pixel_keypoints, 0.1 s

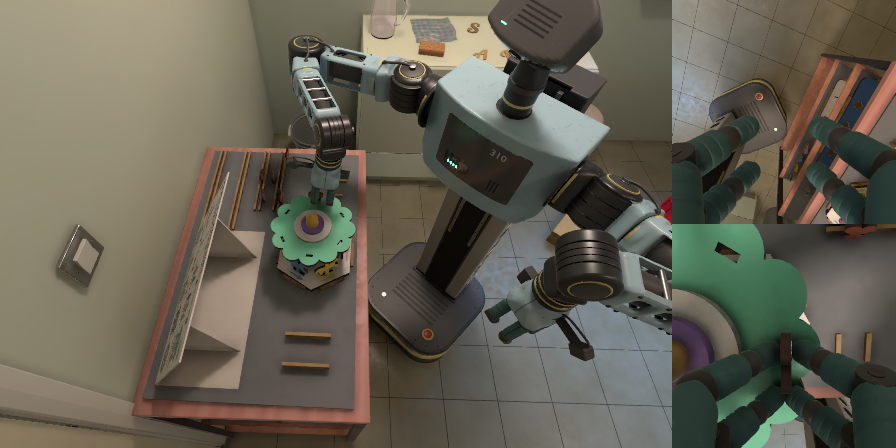R -36 -66 951, -13 55 83, 8 -83 56, 5, tips 18 -9 130, 19 12 131, -19 8 130, -19 -7 130. L 303 168 638, 0 54 84, -94 28 -18, 33, tips 19 25 131, 19 -25 131, -19 -25 131, -19 25 131. Base. Camera 936, 0 -54 -84

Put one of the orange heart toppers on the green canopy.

R490410496485468491487448502t500489501i500509500m500511501r500488501 L709606500662654499690637501t500500500i500500500m500500500r500499500 B500500500
